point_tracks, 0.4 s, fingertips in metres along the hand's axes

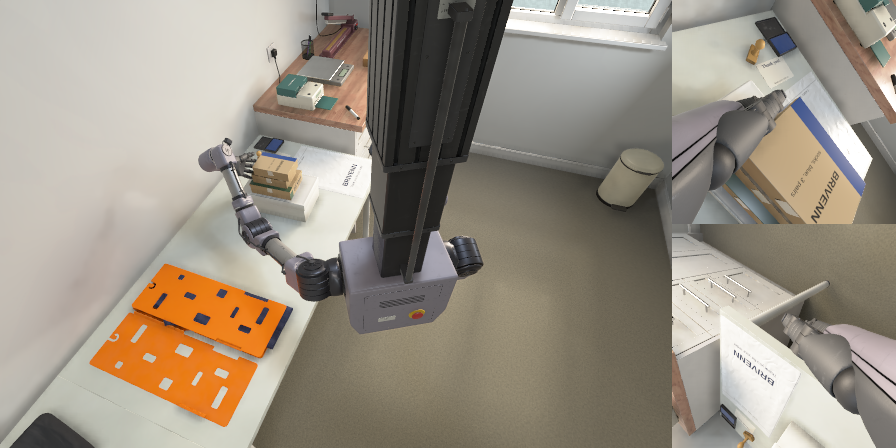R 241 -172 1561, -77 -54 33, 13 38 92, 29, tips 55 104 74, 30 143 97, 5 153 102, -20 145 98, -44 122 85. L -297 -235 1525, 94 15 29, 27 17 -95, 29, tips 55 -104 74, 30 -143 97, 5 -154 102, -20 -145 97, -44 -122 85. Base. Camera 1259, -4 -64 -76
0: (417.4, 196.7, 1.521)
1: (393.1, 178.8, 1.538)
2: (393.0, 184.5, 1.583)
3 thumb: (0.055, 0.104, 0.074)
4 index: (0.030, 0.143, 0.097)
5 middle: (0.005, 0.153, 0.102)
6 ring: (-0.020, 0.145, 0.098)
7 little: (-0.044, 0.122, 0.085)
10: (231.7, 159.1, 1.490)
11: (262.5, 165.2, 1.501)
12: (261.5, 164.9, 1.548)
13 thumb: (0.055, -0.104, 0.074)
14 index: (0.030, -0.143, 0.097)
15 middle: (0.005, -0.154, 0.102)
16 ring: (-0.020, -0.145, 0.097)
17 little: (-0.044, -0.122, 0.085)
base: (0.000, 0.000, 0.000)

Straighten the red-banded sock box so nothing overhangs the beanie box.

0: (417.5, 196.7, 1.521)
1: (393.2, 178.8, 1.538)
2: (393.0, 184.5, 1.583)
10: (229.3, 156.6, 1.485)
11: (260.2, 162.6, 1.496)
12: (259.3, 162.5, 1.543)
14 index: (0.030, -0.142, 0.098)
15 middle: (0.005, -0.153, 0.102)
16 ring: (-0.020, -0.144, 0.098)
17 little: (-0.044, -0.123, 0.085)
